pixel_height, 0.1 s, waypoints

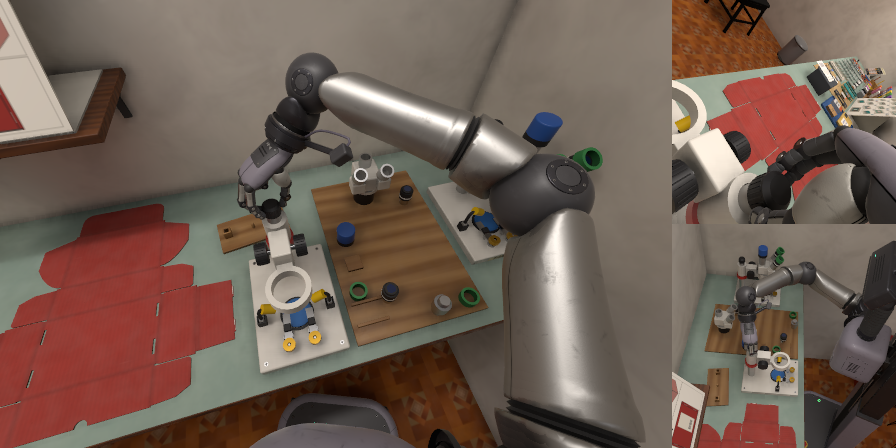R -108 364 301, 1 100 0, -89 1 -47, 26, tips 13 20 104, 20 59 106, 5 58 105, -9 33 55. Base. Camera 589, 0 81 59, 100 0 0

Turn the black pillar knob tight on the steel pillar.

R270206225500471501484t500501500i500496499m500499500r500500500 B500500500
